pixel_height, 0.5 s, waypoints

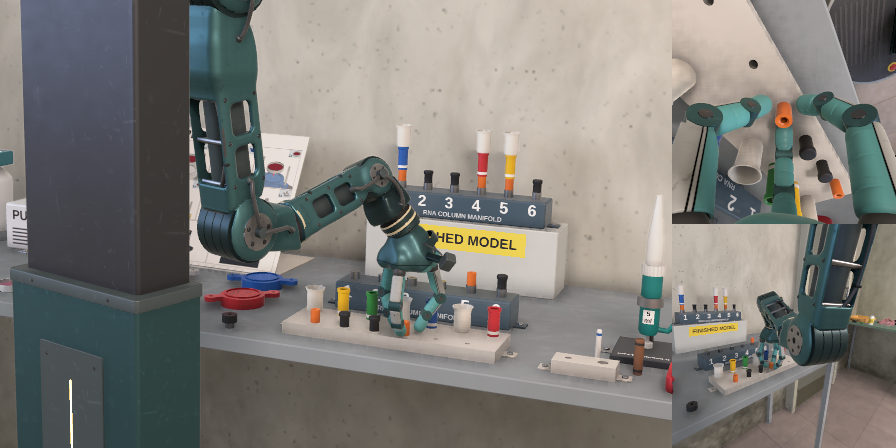R 124 512 1725, 0 100 0, -99 0 -14, 27, tips 0 -22 152, 19 11 152, -18 11 153. Base. Camera 551, 1 20 98, 100 -3 0

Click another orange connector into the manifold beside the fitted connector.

R404322039500500500484t500508500i494497500m507496500 B500500500
